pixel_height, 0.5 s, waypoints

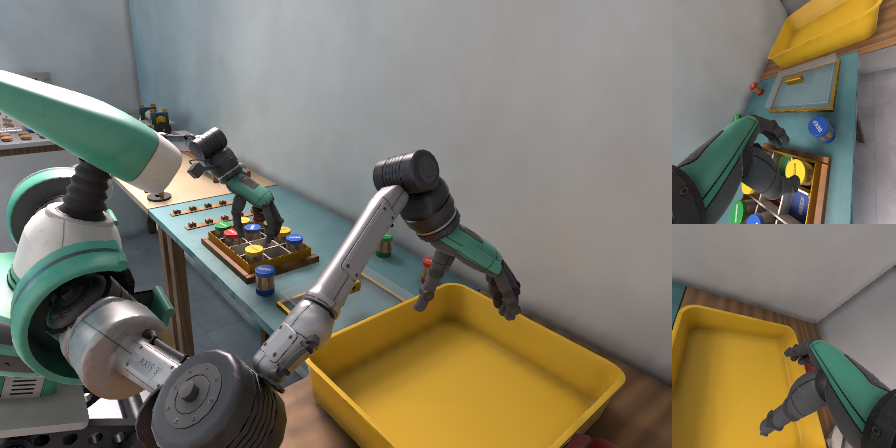R 194 352 551, 0 100 0, 100 0 8, 96, tips 15 -12 123, 21 106 124, 4 106 125, -13 107 122, -28 104 102. L -165 434 938, 0 100 2, -98 0 19, 52, tips 14 -13 124, 24 -80 126, 6 -81 125, -10 -40 64, -22 -39 58. Base. Camera 541, 2 39 92, 100 -4 0

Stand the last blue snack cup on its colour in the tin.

R460302189 L261243110500568501501t500500500i500500500m500500500r500500501l501500501 B500500500
